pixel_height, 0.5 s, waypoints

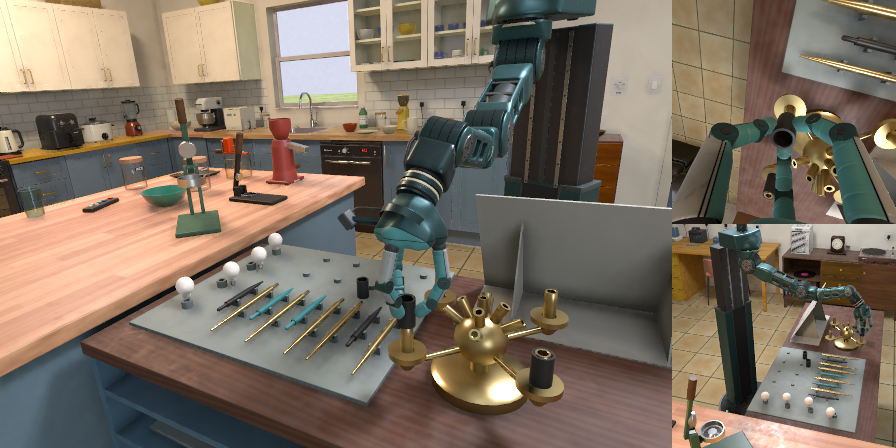R 84 313 554, -7 99 -12, 72 13 68, 21, tips 0 -18 152, 18 10 152, -16 9 152. Base. Camera 481, -2 31 95, 100 6 0

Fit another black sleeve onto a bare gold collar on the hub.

R406324135500500500485t500513494i483490490m518489489 B500500500
